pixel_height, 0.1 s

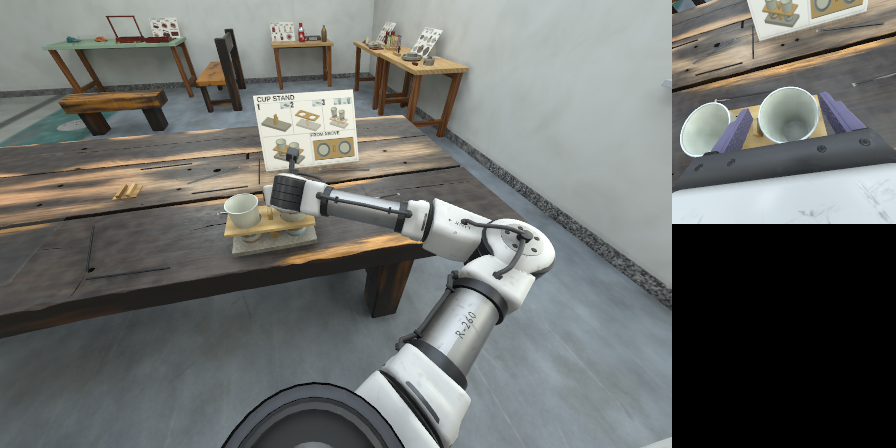R -127 395 544, -19 57 80, 97 0 23, 94. Base. Camera 563, 0 68 73, 100 0 0

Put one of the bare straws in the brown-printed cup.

R288192168 B504496500
